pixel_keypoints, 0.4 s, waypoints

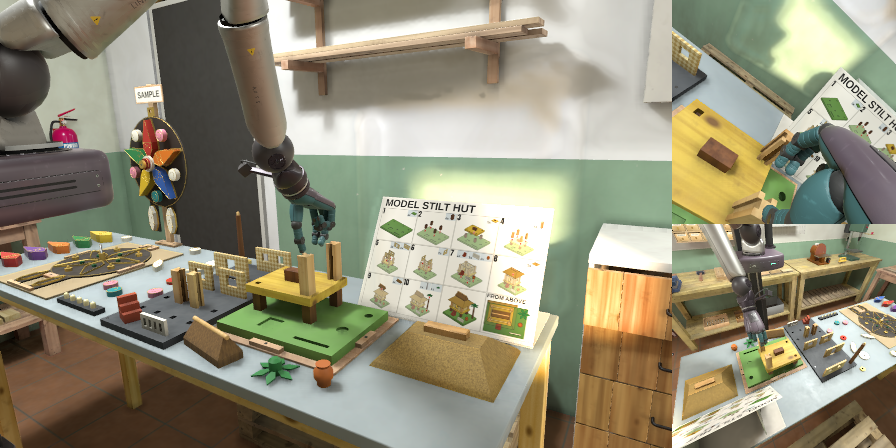R -55 40 998, 5 97 25, 55 -23 80, 40, tips 15 19 124, 24 75 125, 6 74 125, -10 41 65, -21 39 59. Base. Camera 455, -4 -97 -23

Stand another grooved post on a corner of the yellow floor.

R473456512467544509485531514t500500500i500500500m500500500r500499501l500500500 B500500500
